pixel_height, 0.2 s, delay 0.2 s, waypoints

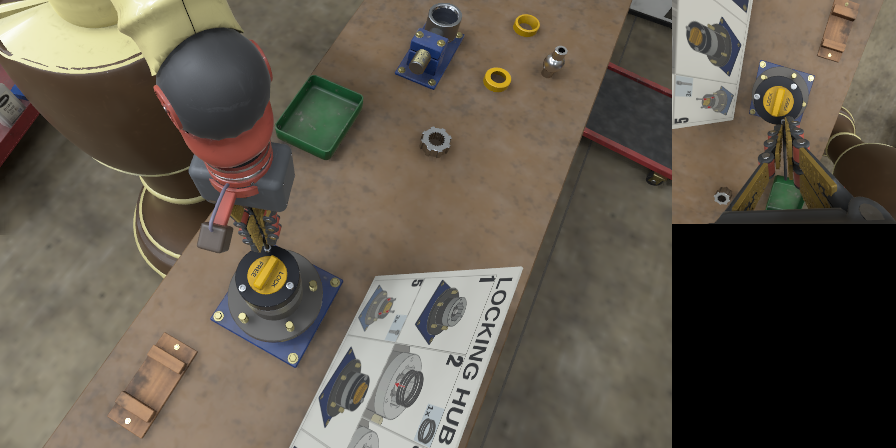R -88 543 227, 0 100 -2, -98 0 18, 4. Camera 726, 1 91 40, 100 -1 0

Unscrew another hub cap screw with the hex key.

R262231186500473501496
